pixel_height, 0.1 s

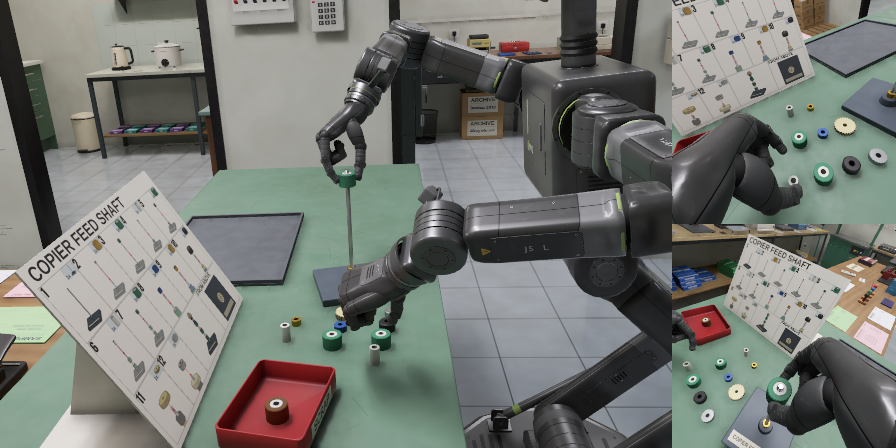R 1 312 1077, 14 91 -40, -95 0 -32, 15, tips 16 26 124, 15 67 125, 6 45 63, -10 43 56, -22 42 51. L 29 454 804, 9 91 41, 98 0 -21, 26, tips 15 -18 124, 15 -76 125, 6 -43 74, -10 -41 66, -21 -39 59. Base. Camera 540, -2 35 94, 100 6 0

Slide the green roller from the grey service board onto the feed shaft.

R347203171500500500485t500515496i502486496m500499500r500500500l500500500 L372315086500500500501t500500500m500500500r500500499l500500500 B500500500
